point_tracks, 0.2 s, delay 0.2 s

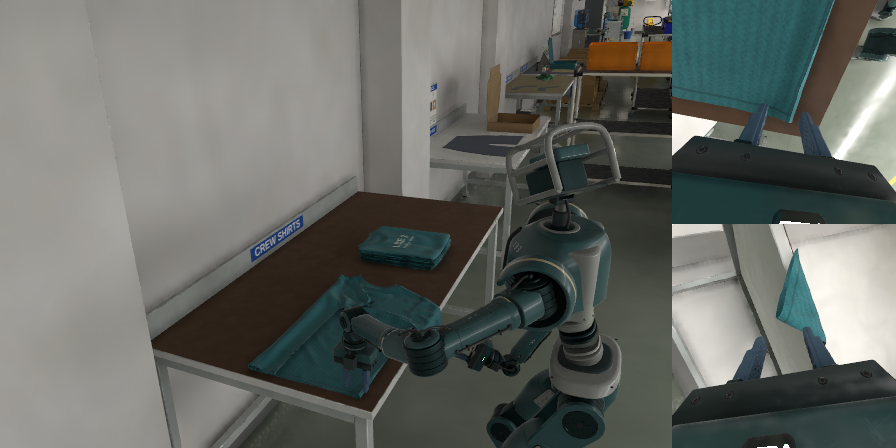R 410 417 1976, -93 -36 -3, 35 -86 -37, 52. L 58 445 1582, 5 93 36, 89 12 -43, 44. Base. Camera 1829, -5 -93 -37
0: (485.1, 355.4, 1.980)
1: (448.8, 351.2, 1.989)
2: (457.6, 335.0, 1.962)
10: (354.4, 346.6, 1.539)
11: (366.4, 386.3, 1.568)
12: (345.4, 380.6, 1.596)
base: (0.000, 0.000, 0.000)

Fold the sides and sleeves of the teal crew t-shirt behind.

0: (475.2, 355.9, 1.979)
1: (440.2, 348.4, 1.977)
2: (450.5, 333.8, 1.954)
10: (354.3, 346.6, 1.539)
11: (366.4, 386.3, 1.568)
12: (345.4, 380.7, 1.596)
